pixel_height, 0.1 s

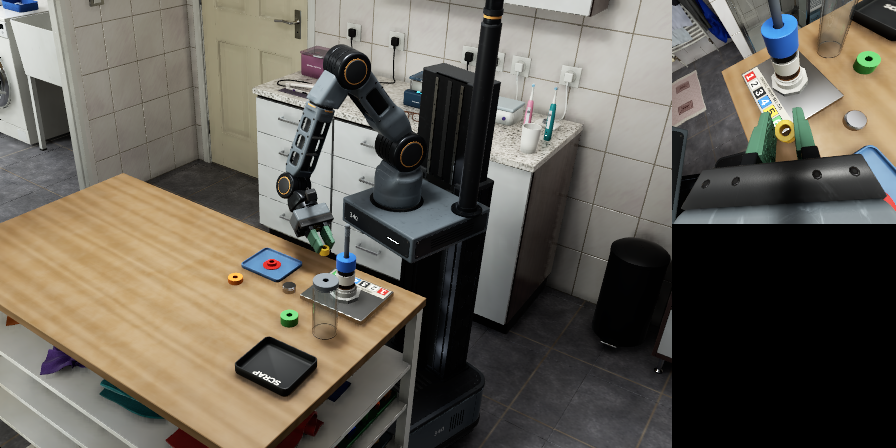R -6 908 1509, 45 50 -74, -86 1 -51, 23. Base. Camera 1001, 1 49 87, 100 -3 0

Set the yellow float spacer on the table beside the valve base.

R320252056500501500494 B500500500
